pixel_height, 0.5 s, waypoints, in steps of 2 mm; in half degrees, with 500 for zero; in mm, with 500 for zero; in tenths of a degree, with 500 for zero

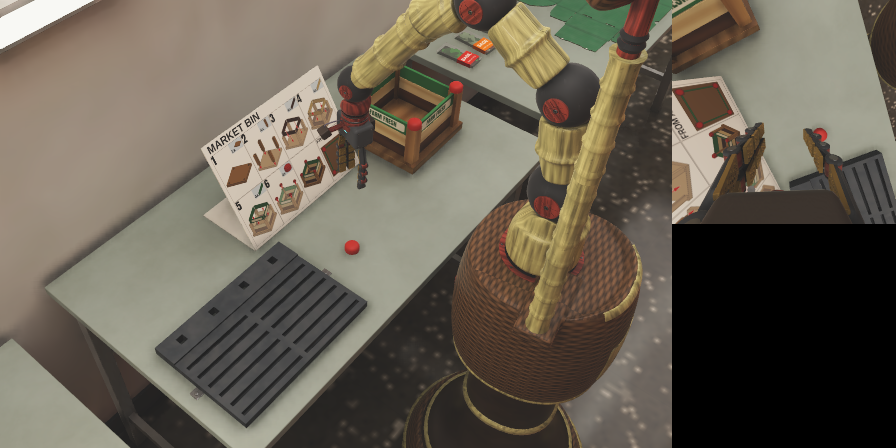R 42 1329 1359, 0 100 1, 48 1 -88, 62. Base. Camera 2306, 0 75 67, 100 0 0

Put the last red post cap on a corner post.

R352227449499526501500
